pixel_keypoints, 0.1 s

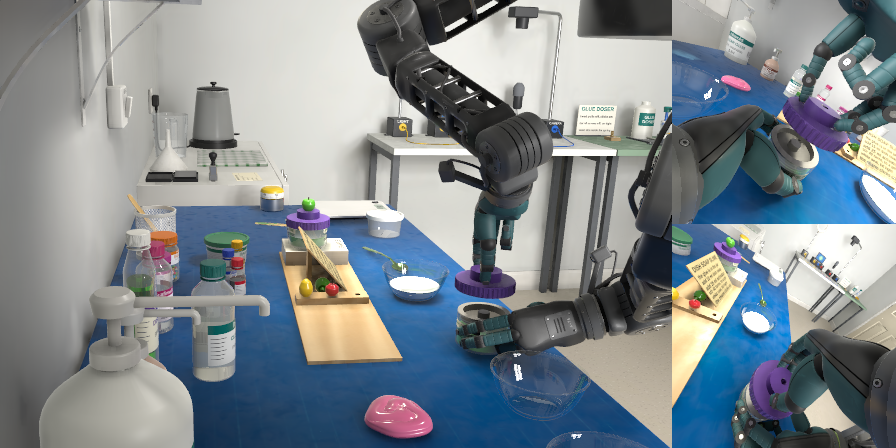R 220 66 1018, -3 97 25, 17 -24 96, 38, tips 15 19 124, 24 71 126, 6 72 125, -10 43 56. L 224 159 1039, -61 25 75, 75 -12 65, 71, tips 15 -6 124, 24 -91 125, 6 -91 125, -10 -43 56. Base. Camera 433, 3 -97 -25

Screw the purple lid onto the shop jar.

R654446500648572507646558493t502521495i499490498m500490497r500500500 L714638500662648496631664505t502466495i499518500m499516498r500500500 B500500500
